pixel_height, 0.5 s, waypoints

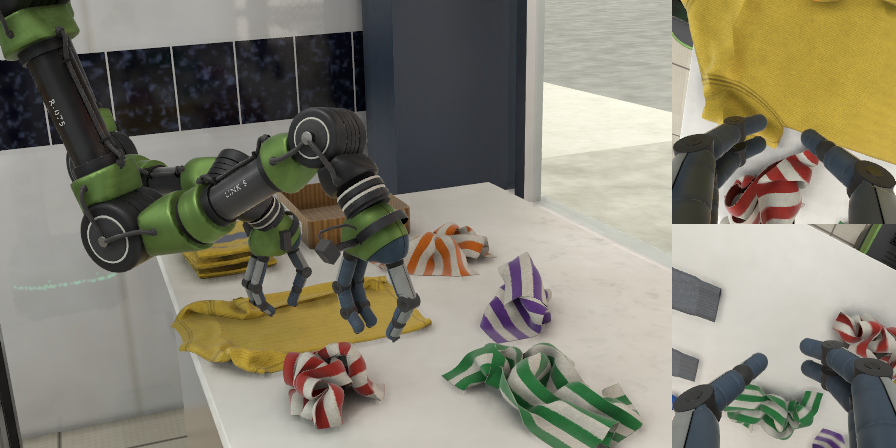R 29 437 963, 0 100 1, -71 -1 71, 30, tips 0 -24 146, 12 23 147, -12 23 147. L -123 553 1324, 0 100 0, 83 0 55, 31, tips 0 25 146, 12 -24 147, -12 -24 146. Base. Camera 644, -2 30 95, 100 5 0

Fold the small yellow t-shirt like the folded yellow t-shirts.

R393341212498520500499t500500500i500500500m500500500 L270330062500502500501t500500500i500500500m500500500 B500500500
